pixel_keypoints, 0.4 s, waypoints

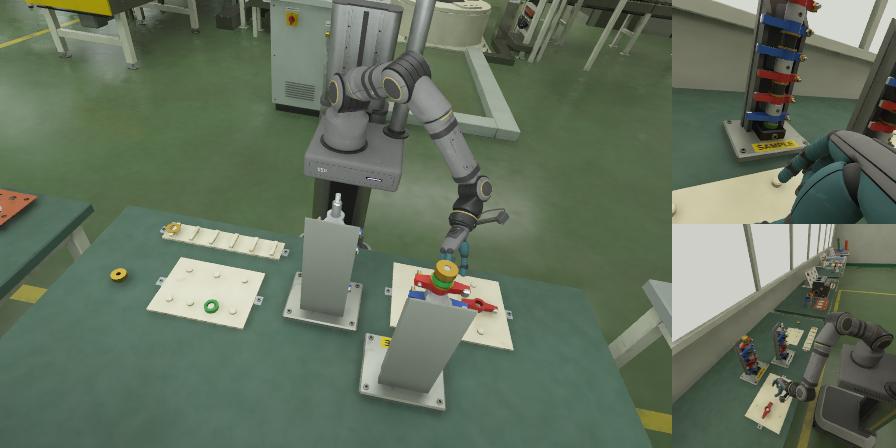R 280 120 854, 12 98 17, -82 19 -53, 27, tips 13 12 105, 13 67 105, 5 37 62. Base. Camera 721, 10 -74 -66

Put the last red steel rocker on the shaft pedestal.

R630521522640587531629599522t500500500i501500500m500500499 B500500500
